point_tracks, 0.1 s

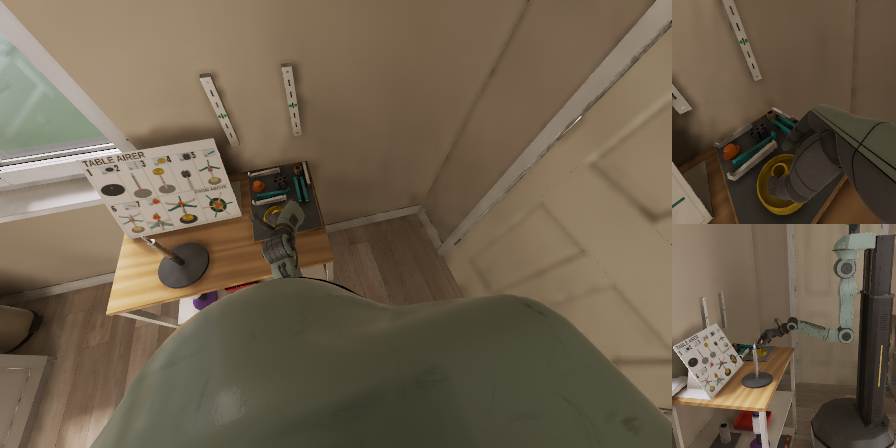R -214 -47 859, -58 -10 81, 66 -63 40, 31, tips 19 22 148, 19 91 150, 8 52 89, -14 49 80. Base. Camera 797, 0 -52 -86
0: (290.4, 212.1, 0.762)
1: (271.2, 214.4, 0.849)
2: (281.8, 205.9, 0.869)
3: (0.019, 0.022, 0.148)
4: (0.019, 0.091, 0.150)
5: (0.008, 0.052, 0.089)
6: (-0.014, 0.049, 0.080)
base: (0.000, 0.000, 0.000)

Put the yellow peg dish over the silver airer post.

0: (290.1, 214.6, 0.782)
1: (271.4, 216.6, 0.869)
2: (281.7, 208.2, 0.889)
4: (0.019, 0.090, 0.149)
5: (0.008, 0.052, 0.090)
6: (-0.014, 0.049, 0.079)
